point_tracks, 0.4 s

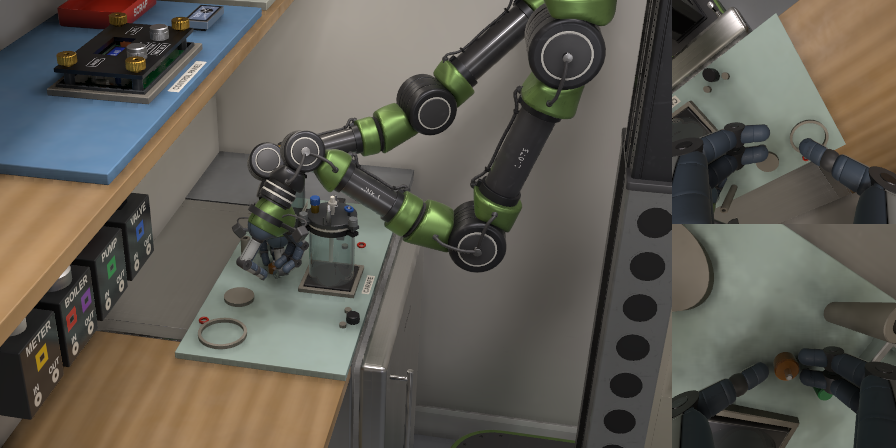R -128 96 2077, -5 79 61, -30 -59 75, 28, tips 0 -23 129, 12 22 131, -12 22 131. L -113 91 1804, -1 87 49, -76 31 -57, 28, tips 0 23 129, 12 -22 130, -12 -22 131. Base. Camera 1117, 0 -87 -49
0: (274.0, 223.4, 2.004)
1: (276.4, 276.8, 2.059)
2: (270.4, 262.2, 2.095)
3: (0.000, -0.023, 0.129)
4: (0.012, 0.022, 0.131)
5: (-0.012, 0.022, 0.131)
10: (270.4, 215.1, 1.745)
11: (261.4, 278.3, 1.790)
12: (282.7, 269.1, 1.818)
13: (0.000, 0.023, 0.129)
14: (0.012, -0.022, 0.130)
15: (-0.012, -0.022, 0.131)
base: (0.000, 0.000, 0.000)

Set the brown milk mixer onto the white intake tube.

0: (273.9, 223.8, 2.005)
1: (275.7, 275.8, 2.063)
2: (270.8, 263.9, 2.092)
3: (0.000, -0.019, 0.130)
4: (0.012, 0.017, 0.131)
5: (-0.012, 0.017, 0.131)
10: (270.4, 215.2, 1.746)
11: (261.3, 278.4, 1.790)
12: (282.8, 269.1, 1.818)
13: (0.000, 0.022, 0.129)
